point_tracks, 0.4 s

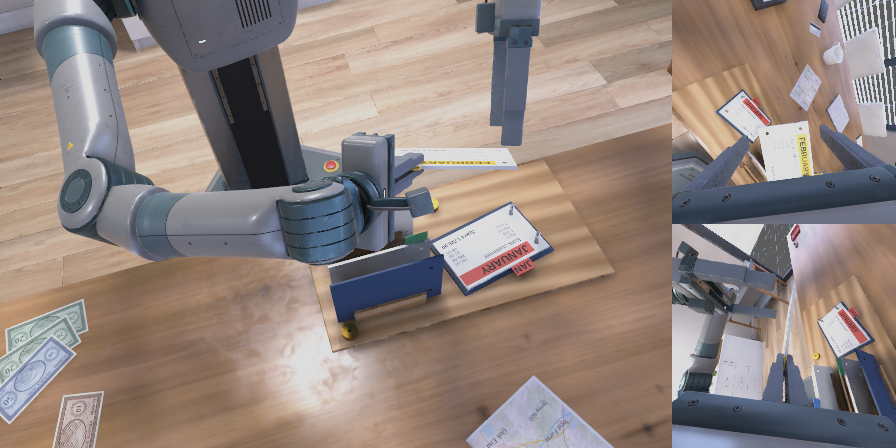R 105 -82 792, 47 -31 82, 3 94 34, 4. L 230 -133 791, 3 94 34, -14 34 -93, 128. Base. Camera 868, -11 -58 -81
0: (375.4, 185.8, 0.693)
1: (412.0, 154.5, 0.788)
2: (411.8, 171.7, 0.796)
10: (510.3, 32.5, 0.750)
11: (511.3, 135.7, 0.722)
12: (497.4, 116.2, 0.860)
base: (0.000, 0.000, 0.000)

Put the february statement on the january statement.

0: (375.4, 185.9, 0.693)
1: (412.1, 156.0, 0.789)
2: (411.9, 170.3, 0.795)
10: (507.0, 60.0, 0.762)
11: (508.2, 162.9, 0.734)
12: (495.6, 138.8, 0.871)
